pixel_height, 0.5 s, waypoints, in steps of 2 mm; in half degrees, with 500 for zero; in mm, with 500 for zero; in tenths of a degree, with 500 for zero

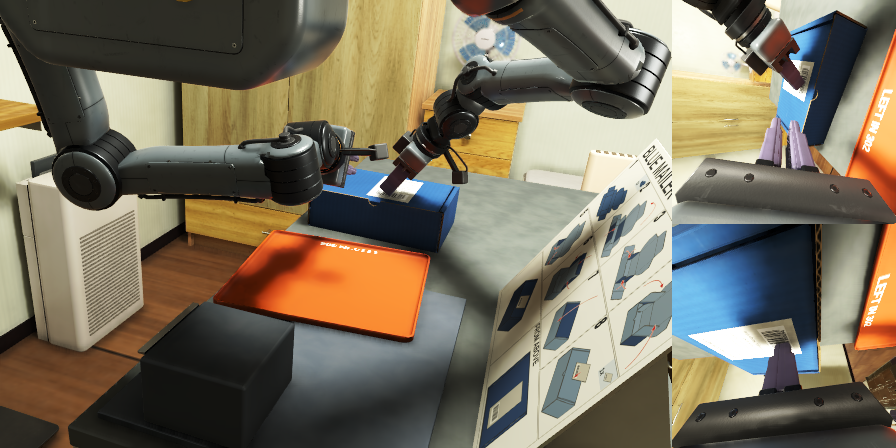R 134 376 1118, -45 81 37, -45 15 -88, 0. L 45 305 1020, 33 37 87, -13 93 -35, 12. Base. Camera 1403, 3 38 92, 100 -7 0

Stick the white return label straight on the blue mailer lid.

R403154551501499500530 L348163549500501500538 B500500500
